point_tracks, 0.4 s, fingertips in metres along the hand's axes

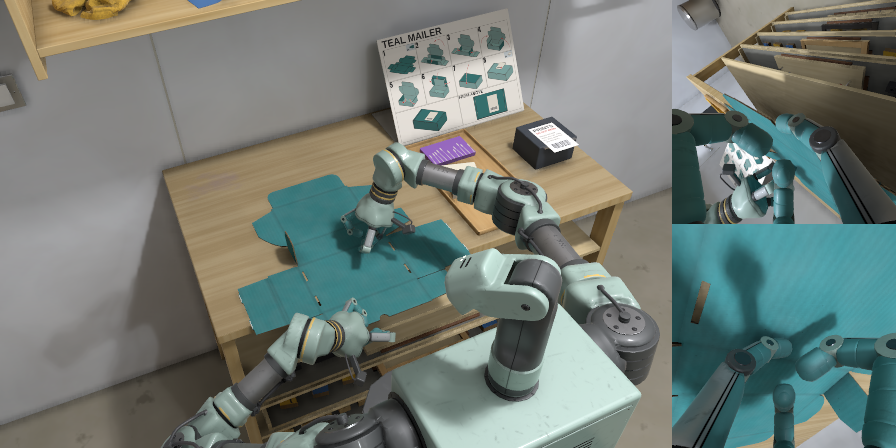R 61 57 1468, -28 79 55, -87 3 -49, 10, tips 0 0 145, 17 10 108, -16 9 108. L 82 225 1291, 58 9 81, -46 85 24, 10, tips 0 0 147, 17 -10 109, -16 -10 108. Base. Camera 1061, -5 -73 -68
0: (376.4, 206.6, 1.402)
1: (365.9, 246.8, 1.475)
2: (355.3, 247.5, 1.461)
3 thumb: (0.000, 0.000, 0.145)
4 index: (0.017, 0.010, 0.108)
5 middle: (-0.016, 0.009, 0.108)
10: (341.2, 334.0, 1.194)
11: (370.9, 336.6, 1.294)
12: (377.7, 325.0, 1.287)
13 thumb: (0.000, 0.000, 0.147)
14 index: (0.017, -0.010, 0.109)
15 middle: (-0.016, -0.010, 0.108)
base: (0.000, 0.000, 0.000)

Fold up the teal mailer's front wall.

0: (377.1, 210.0, 1.410)
1: (370.5, 249.6, 1.488)
2: (353.5, 250.9, 1.465)
3 thumb: (0.000, -0.026, 0.155)
4 index: (0.016, 0.010, 0.109)
10: (340.7, 332.9, 1.198)
11: (370.4, 335.7, 1.298)
12: (377.2, 324.1, 1.291)
